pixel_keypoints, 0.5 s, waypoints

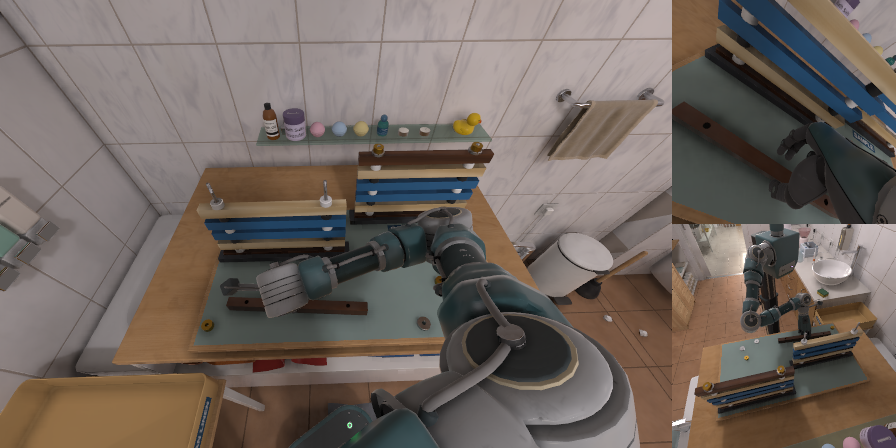R -100 183 623, -1 75 66, 4 -66 75, 37, tips 15 21 124, 24 72 126, 6 73 125, -10 40 66, -21 39 59. Base. Head -32 50. Camera 1518, 0 -65 -76

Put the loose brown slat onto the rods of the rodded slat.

R455576551459631550462606539t500500500i500500500m500499500r500501499l500500500
